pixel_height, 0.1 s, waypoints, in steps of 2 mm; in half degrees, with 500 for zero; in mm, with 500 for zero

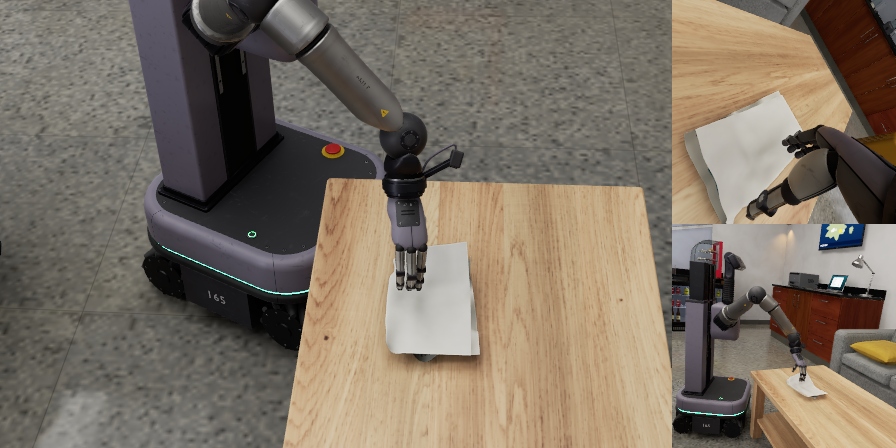R 61 1189 1236, -6 98 17, 7 18 -98, 76, tips 13 -5 105, 17 84 106, 4 84 106, -11 84 102. Camera 1699, -3 67 74, 100 5 0

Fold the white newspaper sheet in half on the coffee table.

R411270245495503500501t500500500i500500500m500500500r500500500
